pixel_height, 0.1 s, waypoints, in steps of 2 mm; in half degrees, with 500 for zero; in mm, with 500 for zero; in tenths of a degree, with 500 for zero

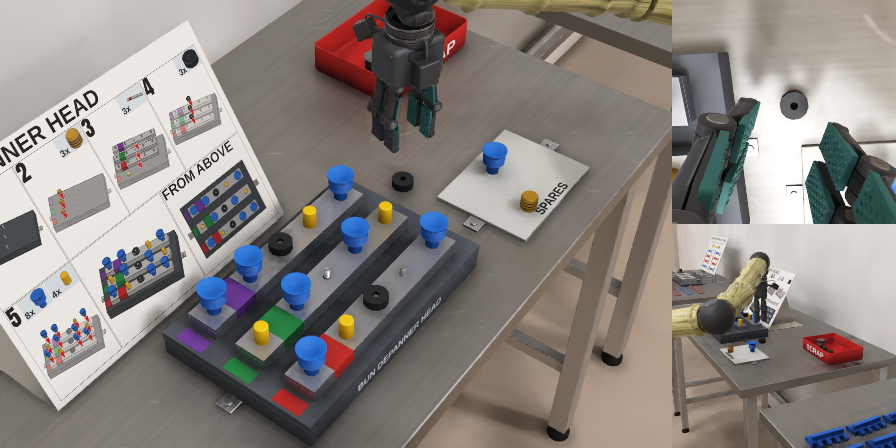R 91 898 1105, 0 100 -1, 84 1 54, 46. Base. Camera 1871, 0 70 71, 100 0 0

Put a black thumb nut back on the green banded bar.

R403149460501494499500 B500500500
